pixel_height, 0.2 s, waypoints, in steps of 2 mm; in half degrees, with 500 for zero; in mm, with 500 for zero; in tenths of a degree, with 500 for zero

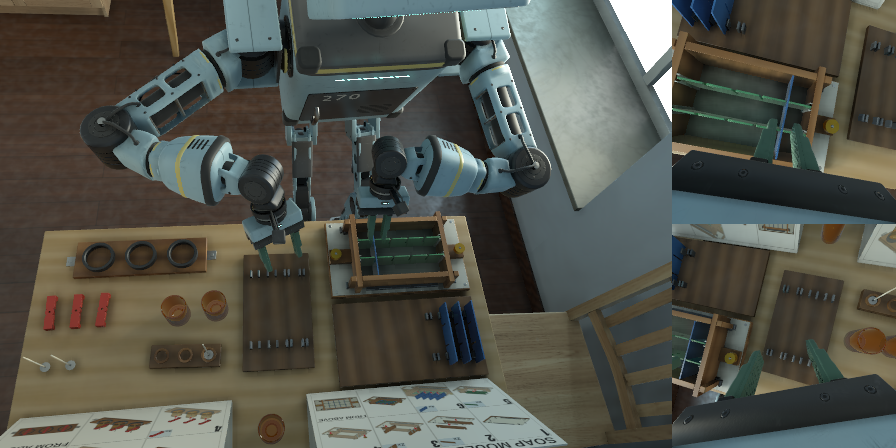R -9 953 404, 22 91 -36, -86 0 -51, 60. L 209 1009 500, 3 91 -42, -100 0 -9, 20. Base. Camera 1914, 10 88 46, 99 -11 0

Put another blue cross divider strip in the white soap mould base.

R282257481500500500499 L388235465501500500500 B500500500
